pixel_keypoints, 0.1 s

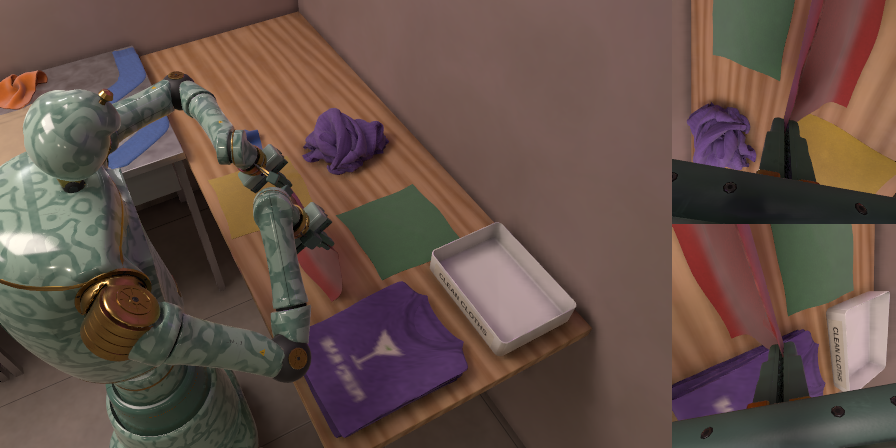R -21 43 1239, 50 34 79, 73 -66 -17, 2. L -128 -100 1366, 49 34 80, -73 66 17, 3. Base. Camera 1984, -3 -64 -77

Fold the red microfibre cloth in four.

R468502512493531511498525512 L427413512453445510457439511 B500500500
